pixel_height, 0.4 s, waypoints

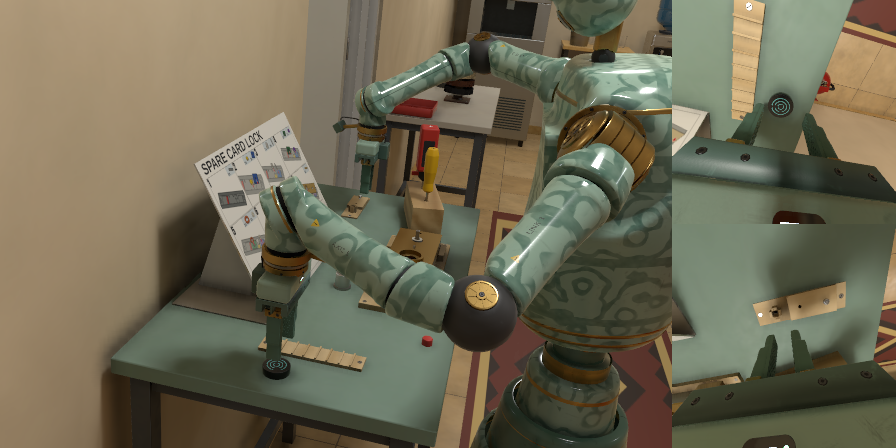R 115 543 1595, 0 100 1, 25 0 97, 21. L -38 553 895, -1 100 0, -25 0 -97, 55. Base. Camera 613, 3 37 93, 100 -8 0

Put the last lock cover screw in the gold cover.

R360182054501500500500 L280339060 B500500500
